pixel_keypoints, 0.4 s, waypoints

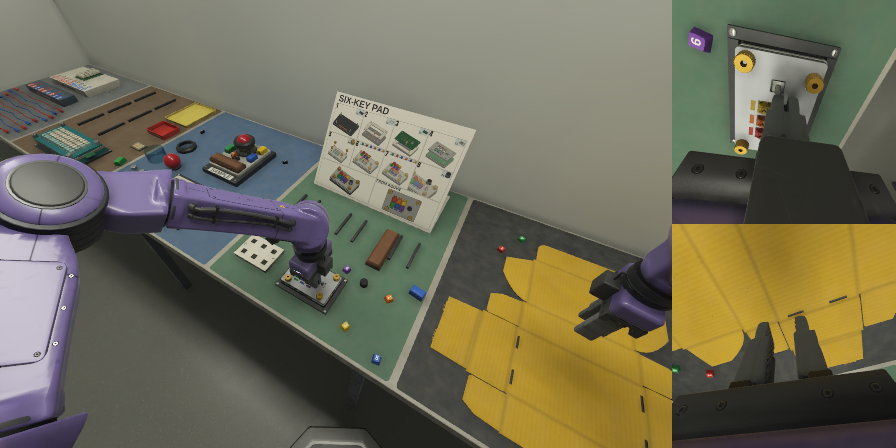R 446 176 493, 0 66 75, -66 56 -50, 24. L -54 137 679, -1 65 76, -52 64 -56, 3. Base. Camera 639, 0 -66 -75

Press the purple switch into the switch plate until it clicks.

R805597506752632505747659505 L474541507475587508479580502
